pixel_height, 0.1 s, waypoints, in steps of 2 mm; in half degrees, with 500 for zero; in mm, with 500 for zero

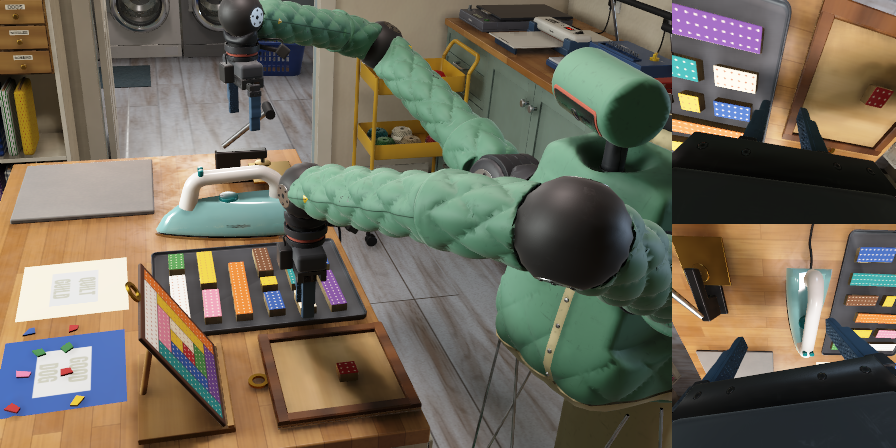R -175 534 1519, 0 100 0, 46 0 -89, 110. L -30 708 1083, 0 100 0, 23 0 -97, 38. Camera 1669, 1 46 89, 100 -3 0

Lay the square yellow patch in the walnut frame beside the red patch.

R243115567500500500500 L271267478500501501503
